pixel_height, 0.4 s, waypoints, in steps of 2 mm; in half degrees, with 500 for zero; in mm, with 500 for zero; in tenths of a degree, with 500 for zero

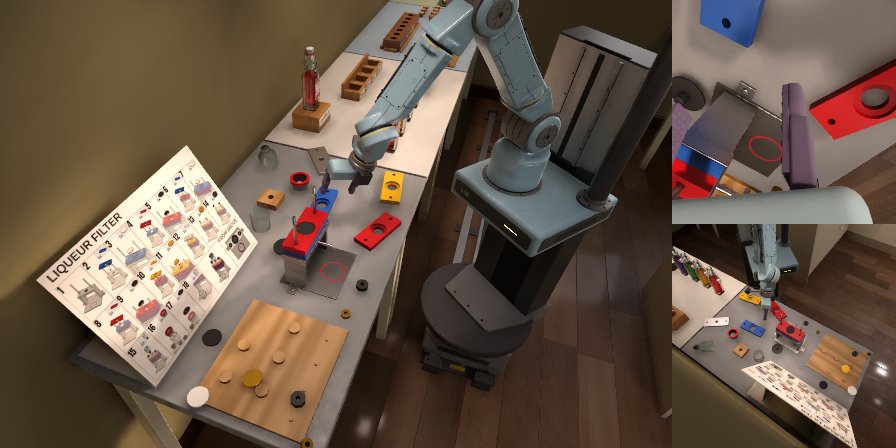R 45 725 891, -27 96 11, 92 23 31, 67. Base. Camera 1689, 1 69 72, 100 -1 0

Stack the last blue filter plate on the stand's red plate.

R341181462481554478500 B500500500
